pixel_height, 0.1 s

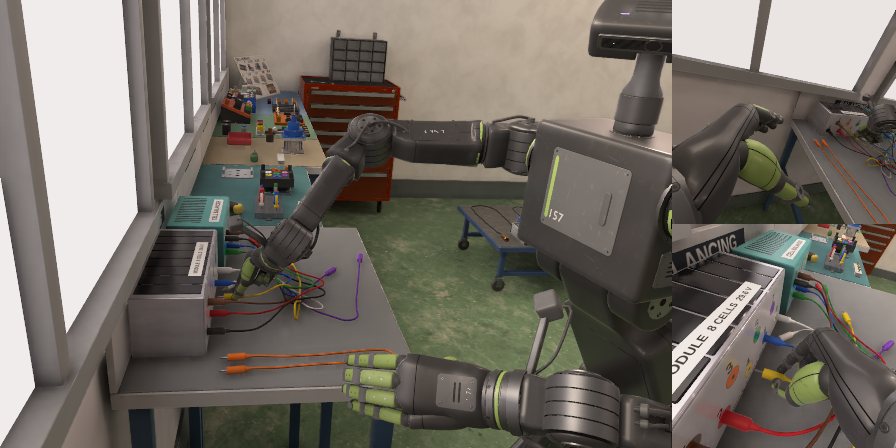R -172 559 1017, -46 89 -4, -10 0 99, 1, tips 17 36 124, 16 58 126, 7 45 62, -10 43 56, -22 42 51. L 99 411 571, -30 53 79, 95 23 21, 96, tips 15 12 123, 21 -106 124, 4 -106 125, -13 -107 122, -28 -104 102. Base. Camera 602, 2 36 93, 100 -6 0

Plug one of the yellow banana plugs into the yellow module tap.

R235292044500502499499t502508497i502490497m500500500r500500500l501499501 L395371191 B500500500
